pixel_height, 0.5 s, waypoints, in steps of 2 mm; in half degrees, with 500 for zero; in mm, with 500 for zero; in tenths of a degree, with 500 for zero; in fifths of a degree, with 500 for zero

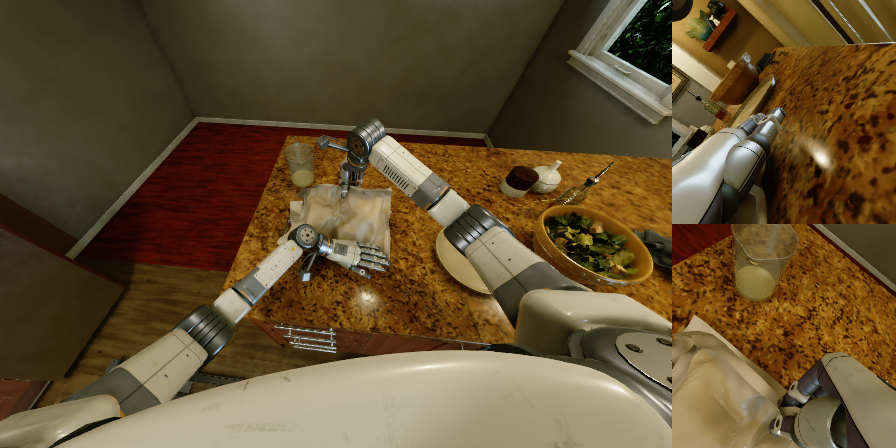R 23 516 512, -14 93 -35, -7 34 94, 0, tips 14 42 126, 19 54 127, 3 49 126, -13 47 122, -28 49 109. L 66 685 335, 35 93 10, -92 32 20, 30, tips 56 -104 74, 27 -144 97, 4 -154 102, -18 -145 97, -40 -123 85. Base. Head -9 53. Camera 1598, 0 80 60, 100 0 0

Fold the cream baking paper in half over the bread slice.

R342194531499501499500t503521492i500483494m501494497l500500500 L355272443487496500499t500500500m501500500r500500500l500500500 B500500500 E499500
